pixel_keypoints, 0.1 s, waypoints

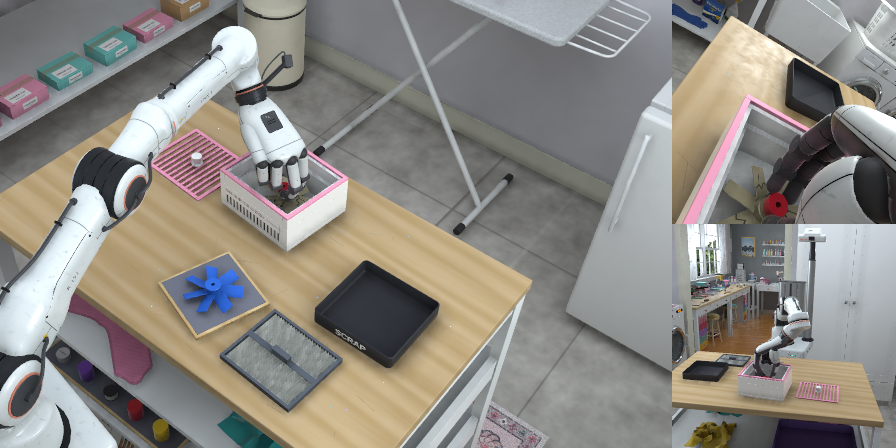R -109 -84 1820, -4 69 72, 60 60 -54, 21, tips 21 44 177, 34 86 178, 9 86 178, -14 57 94, -31 56 84. Base. Camera 1318, 6 -70 -71

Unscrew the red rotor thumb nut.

R447373501444434498451444503t501508499i500498500m500496498r500501497l500500499 B500500500
